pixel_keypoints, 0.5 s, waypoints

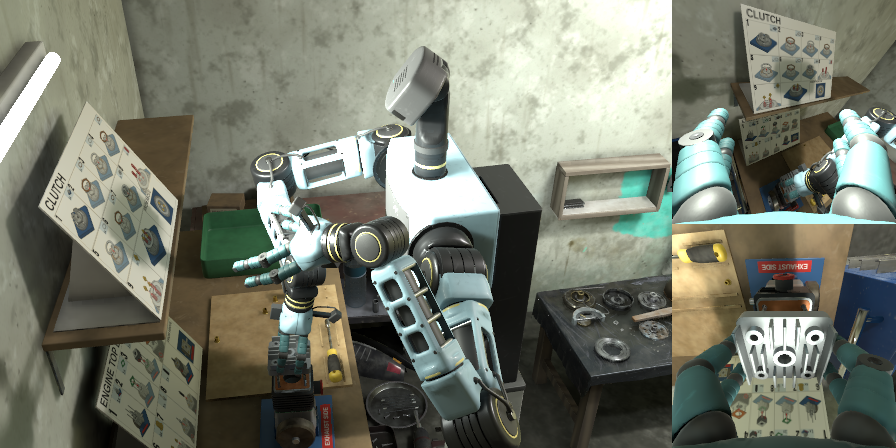R -98 271 1508, -17 82 54, 5 56 -83, 81, tips 19 -48 131, 19 49 131, -19 49 132, -19 -48 132. L -115 34 1164, -81 4 58, 40 -69 60, 112, tips 19 66 131, 19 -66 131, -19 -66 131, -19 66 131. Base. Camera 1305, -3 -83 -55

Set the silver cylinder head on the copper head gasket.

R462629502453672498454715505t500532496i500452490m500452490r500547491 L488526501447487501411572501 B500500500
